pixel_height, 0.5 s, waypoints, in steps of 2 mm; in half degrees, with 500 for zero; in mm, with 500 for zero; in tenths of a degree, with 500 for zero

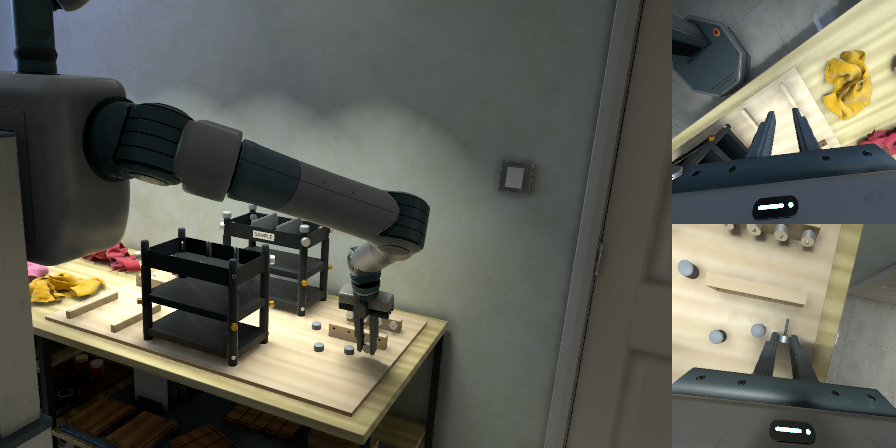R 113 684 1358, 9 97 21, 92 1 -40, 23. L -692 498 1545, 0 100 0, -63 0 77, 32. Base. Camera 1511, 1 26 97, 100 -5 0

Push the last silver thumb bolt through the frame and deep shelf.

R303320465493457520477 L076240507500500500500 B500500500
